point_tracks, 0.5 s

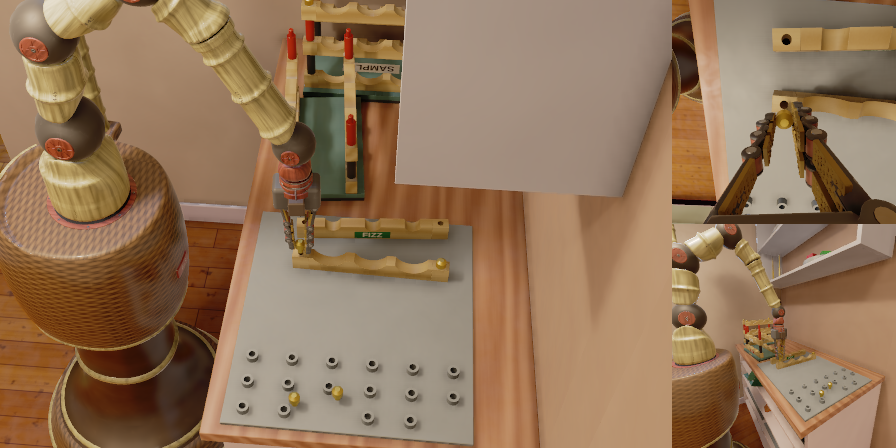R -75 34 1802, 1 65 76, 100 -1 0, 20. Base. Camera 1484, -1 -65 -76
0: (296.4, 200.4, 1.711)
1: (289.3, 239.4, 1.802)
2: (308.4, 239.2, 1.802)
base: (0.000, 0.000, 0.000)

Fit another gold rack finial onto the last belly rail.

0: (295.6, 202.1, 1.725)
1: (294.4, 240.4, 1.816)
2: (303.9, 240.1, 1.816)
